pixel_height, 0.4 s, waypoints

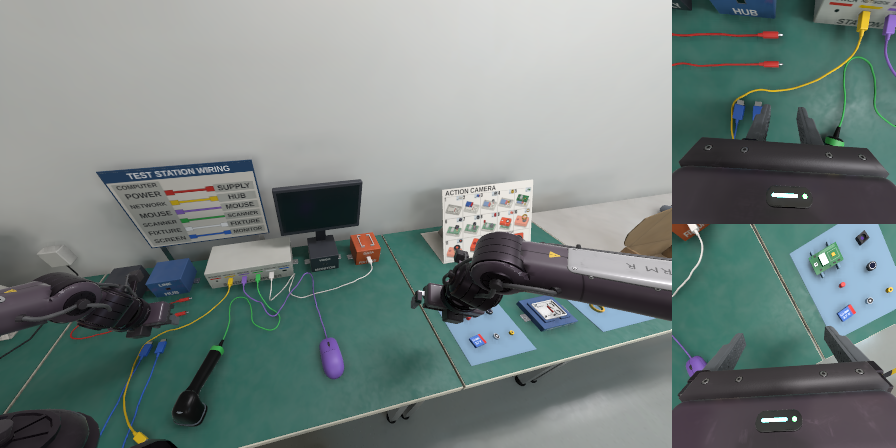R 263 532 309, 8 94 34, 98 0 -22, 110. L -471 604 309, -7 94 34, 98 0 19, 36. Base. Camera 710, 0 63 78, 100 0 0

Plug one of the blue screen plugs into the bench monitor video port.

R437308179 L144345075500501500500 B500500500
